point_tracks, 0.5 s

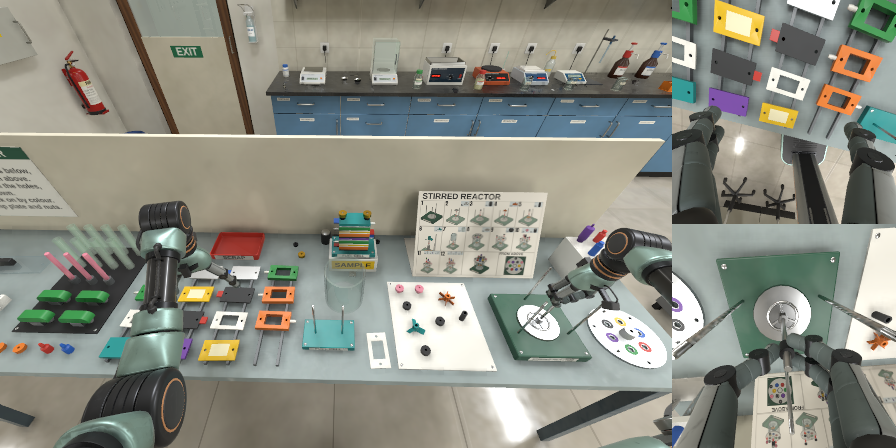R 601 202 736, -4 66 75, -100 -5 -1, 6, tips 0 -12 145, 12 11 146, -12 12 147. L -332 164 699, 0 74 68, 98 -15 16, 126, tips 0 75 145, 12 -74 147, -12 -74 147. Base. Head -12 42. Camera 795, 0 -74 -67
0: (593.7, 275.5, 0.646)
1: (565.1, 298.9, 0.736)
2: (555.4, 298.4, 0.736)
3: (0.000, -0.012, 0.145)
4: (0.012, 0.011, 0.146)
5: (-0.012, 0.012, 0.147)
10: (186.7, 256.9, 0.617)
11: (233.9, 282.6, 0.710)
12: (173.2, 293.2, 0.687)
13: (0.000, 0.075, 0.145)
14: (0.012, -0.074, 0.147)
15: (-0.012, -0.074, 0.147)
base: (0.000, 0.000, 0.000)
head: (-0.216, 0.737)

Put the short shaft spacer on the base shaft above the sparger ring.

0: (583.6, 302.8, 0.671)
1: (551.5, 311.7, 0.778)
2: (544.5, 311.3, 0.778)
3: (0.000, -0.007, 0.143)
4: (0.012, 0.007, 0.145)
5: (-0.012, 0.009, 0.146)
10: (186.6, 256.9, 0.617)
11: (233.8, 282.7, 0.710)
12: (173.1, 293.3, 0.687)
